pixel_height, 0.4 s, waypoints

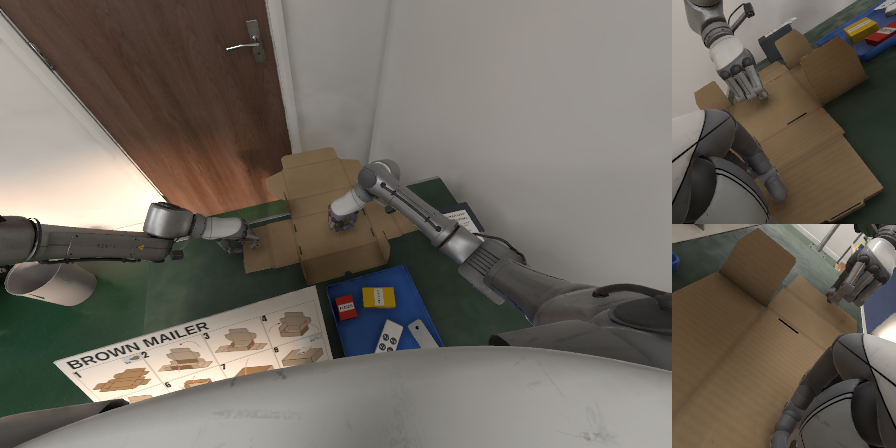R 21 724 444, -3 100 -1, -96 -4 -28, 0, tips 19 44 120, 20 55 121, 7 47 79, -11 44 70. L -264 714 365, 23 97 -4, -93 21 -29, 13, tips 16 -29 123, 18 -70 124, 7 -47 80, -11 -44 71. Base. Head -9 57. Camera 728, 0 84 54, 100 0 0

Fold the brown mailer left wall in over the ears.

R342229000500500500501t500511496i501492496m500500494r500500495 L247248016500500500487t501493498i500500500m500500501r500500499 B500500500 E499500
